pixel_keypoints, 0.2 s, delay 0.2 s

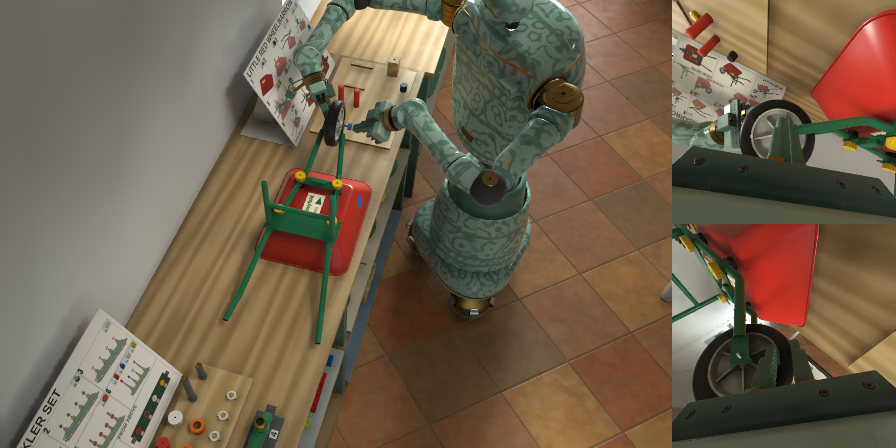R -16 -296 1990, 34 94 -1, 3 0 100, 20. L 63 -275 1922, -67 8 74, -27 90 -35, 0. Base. Camera 2391, 0 -59 -80

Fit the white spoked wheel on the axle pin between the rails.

R480294500494349505494351495 L549343500518360500520351500 B500500500
